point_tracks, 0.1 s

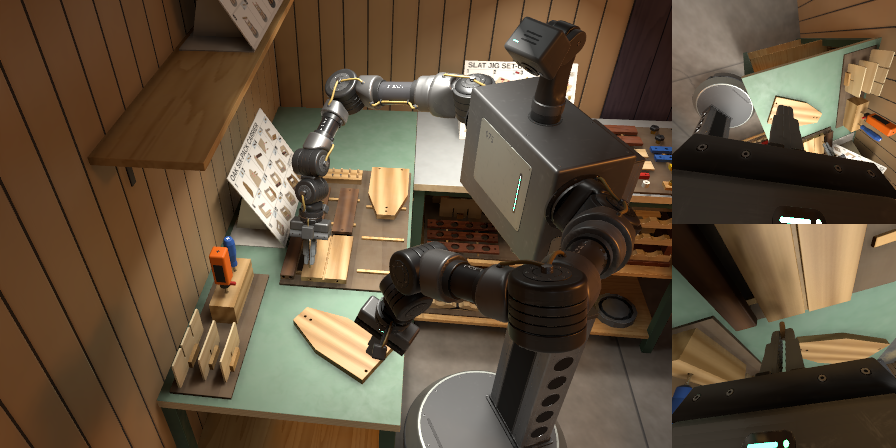R -77 103 1696, -5 95 32, 98 10 -17, 6. L 74 251 1177, -23 62 75, -81 -55 21, 0. Base. Camera 1264, -3 -76 -65
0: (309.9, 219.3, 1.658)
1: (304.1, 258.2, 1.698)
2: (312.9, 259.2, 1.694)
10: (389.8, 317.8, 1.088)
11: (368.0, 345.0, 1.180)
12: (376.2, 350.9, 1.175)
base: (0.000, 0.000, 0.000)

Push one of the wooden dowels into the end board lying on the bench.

0: (302.6, 235.0, 1.619)
1: (300.6, 275.2, 1.656)
2: (307.7, 275.2, 1.656)
10: (389.8, 317.9, 1.088)
11: (368.0, 345.0, 1.180)
12: (376.2, 350.9, 1.175)
base: (0.000, 0.000, -0.001)
